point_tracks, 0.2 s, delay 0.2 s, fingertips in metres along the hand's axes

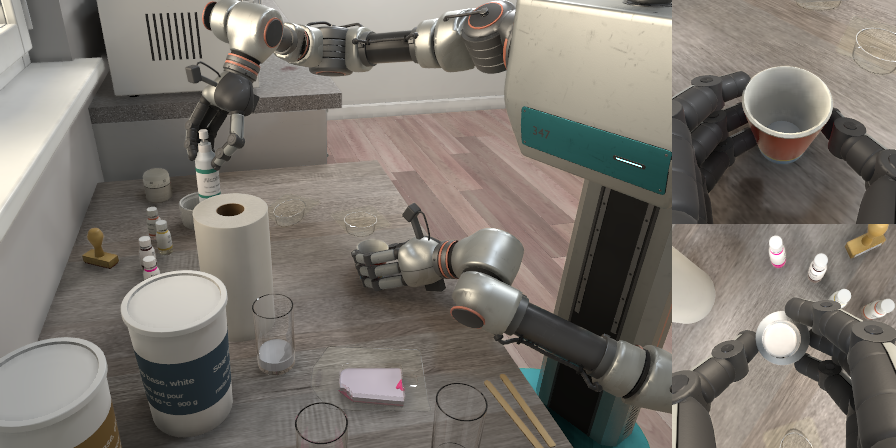R -221 -118 990, -37 93 5, -75 -33 58, 32, tips 0 -26 145, 23 10 147, 0 24 147, -23 14 146. L 68 61 1000, -68 4 73, 67 -36 64, 45, tips 0 33 145, 23 -31 147, 0 -30 147, -23 -26 146. Base. Camera 583, 0 -87 -49
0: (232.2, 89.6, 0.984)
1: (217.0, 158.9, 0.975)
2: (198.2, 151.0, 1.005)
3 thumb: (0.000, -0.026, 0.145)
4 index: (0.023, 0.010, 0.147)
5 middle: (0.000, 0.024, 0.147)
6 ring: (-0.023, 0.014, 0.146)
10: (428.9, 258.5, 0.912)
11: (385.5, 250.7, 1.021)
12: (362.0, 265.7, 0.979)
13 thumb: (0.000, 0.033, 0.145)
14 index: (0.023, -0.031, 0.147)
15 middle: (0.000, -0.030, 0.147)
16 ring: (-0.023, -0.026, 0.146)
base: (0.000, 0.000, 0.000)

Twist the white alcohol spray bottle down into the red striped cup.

0: (281.4, 101.3, 0.976)
1: (269.8, 171.1, 0.970)
2: (252.7, 166.2, 0.988)
3 thumb: (0.000, -0.010, 0.140)
4 index: (0.023, 0.000, 0.142)
5 middle: (0.000, 0.015, 0.144)
6 ring: (-0.023, 0.008, 0.143)
10: (428.9, 258.4, 0.913)
11: (382.9, 252.2, 1.017)
12: (364.7, 263.9, 0.984)
13 thumb: (0.000, 0.016, 0.141)
14 index: (0.023, -0.022, 0.145)
15 middle: (0.000, -0.021, 0.145)
16 ring: (-0.023, -0.018, 0.144)
